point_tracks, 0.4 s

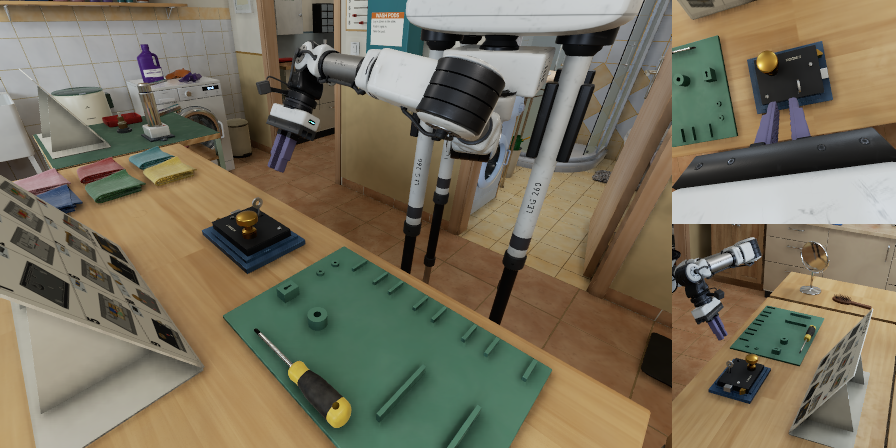R -127 -129 727, -37 92 15, -70 -38 61, 16. Base. Camera 435, -1 -85 -52
0: (295.8, 110.0, 0.709)
1: (281.1, 165.9, 0.716)
2: (271.4, 161.4, 0.738)
base: (0.000, 0.000, 0.000)

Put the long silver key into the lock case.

0: (299.6, 109.8, 0.710)
1: (285.1, 165.7, 0.717)
2: (275.2, 161.2, 0.739)
